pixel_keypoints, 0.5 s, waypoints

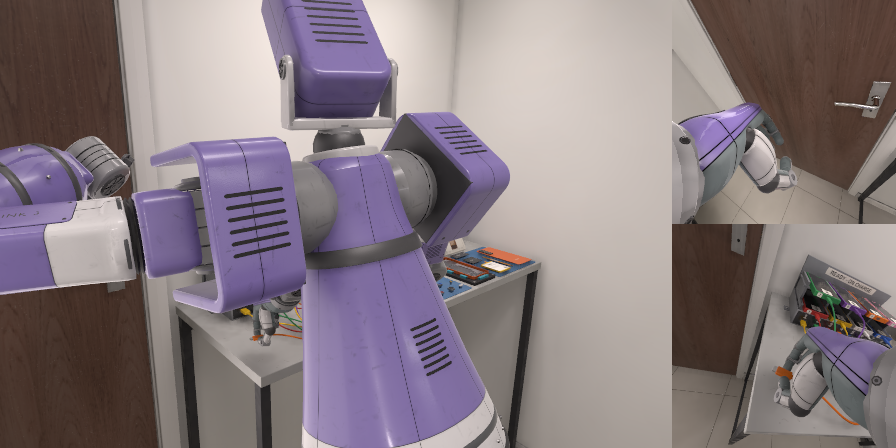R -164 257 1071, -18 96 20, -38 -25 89, 1, tips 17 35 106, 19 57 108, 7 45 63, -10 43 56. L -441 67 842, 2 81 58, 100 3 -9, 12, tips 18 -28 106, 18 -66 108, 6 -44 74, -10 -40 66. Base. Camera 1428, 1 -96 -27

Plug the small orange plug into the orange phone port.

R462562530448638537449633532t501505498i501494496m500500500r500500500 L216469501251557500232556501t500500501i500500499m500500500r500500500 B500500500
